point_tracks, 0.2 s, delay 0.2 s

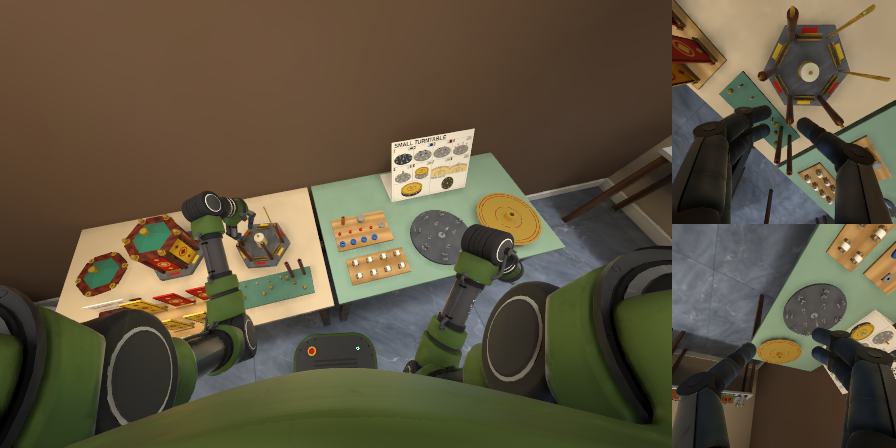R 437 122 694, 28 17 94, -75 -58 33, 61, tips 0 -40 145, 12 38 147, -12 38 147. L -325 24 855, -3 53 85, 50 -73 47, 28, tips 0 23 145, 12 -22 146, -12 -23 146. Base. Head -3 60. Camera 1823, 0 -50 -87
0: (499.8, 264.5, 0.581)
1: (498.0, 273.9, 0.681)
2: (471.5, 256.3, 0.707)
3: (0.000, -0.040, 0.145)
4: (0.012, 0.038, 0.147)
5: (-0.012, 0.038, 0.147)
10: (233.5, 210.4, 0.753)
11: (249.1, 224.7, 0.866)
12: (240.0, 234.6, 0.843)
13: (0.000, 0.023, 0.145)
14: (0.012, -0.022, 0.146)
15: (-0.012, -0.023, 0.146)
base: (0.000, 0.000, 0.000)
head: (-0.054, 1.049)

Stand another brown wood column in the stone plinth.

0: (499.7, 264.4, 0.581)
1: (497.9, 273.8, 0.681)
2: (471.3, 256.2, 0.707)
4: (0.012, 0.039, 0.147)
5: (-0.012, 0.039, 0.147)
10: (263.3, 231.3, 0.753)
11: (275.2, 242.9, 0.866)
12: (266.8, 253.2, 0.844)
13: (0.000, 0.022, 0.145)
15: (-0.012, -0.022, 0.146)
